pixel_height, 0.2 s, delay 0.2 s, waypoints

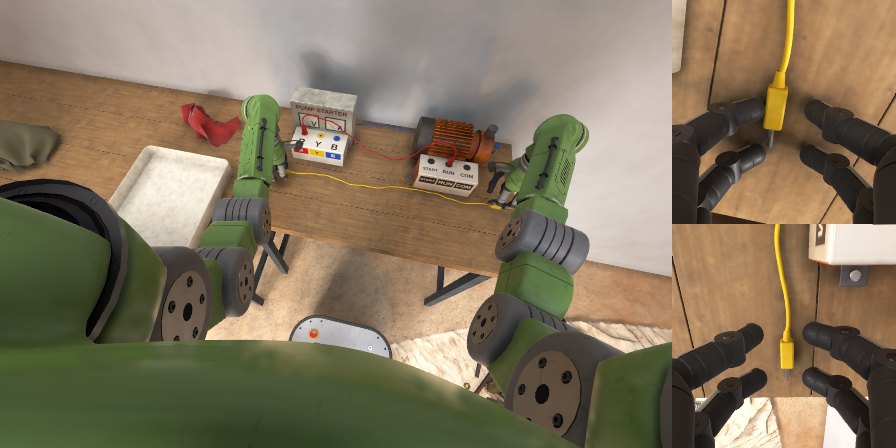R 483 703 417, 0 100 0, 21 0 98, 26, tips 18 -21 147, 18 21 146, -18 21 147, -18 -21 147. L -188 749 541, 0 100 0, 6 0 -100, 26, tips 18 21 147, 18 -21 146, -18 -21 146, -18 20 146. Base. Camera 763, 0 91 42, 100 0 0

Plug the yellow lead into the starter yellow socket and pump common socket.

R497196061500498500501t500500500i500499500m500500500r500500500 L278170030500500501499t500500500i500499500r500502500 B500500500
